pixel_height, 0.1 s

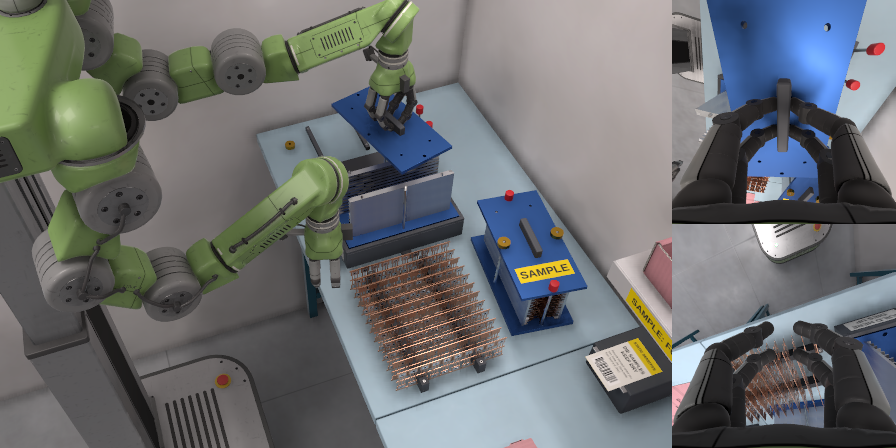R -52 1127 844, 0 100 -1, -2 1 100, 21, tips 18 -18 147, 18 18 146, -18 18 146, -18 -18 147. L 86 1039 1187, 0 100 0, 83 1 55, 7, tips 19 11 145, 18 -12 146, -18 -12 146, -18 11 146. Base. Camera 1278, -2 76 65, 100 3 0

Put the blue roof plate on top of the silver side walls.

R325272152500500500501t500499500i500500501m500500501r500500500 L391124238500472500493t500471482i500543469m500543469r500456467
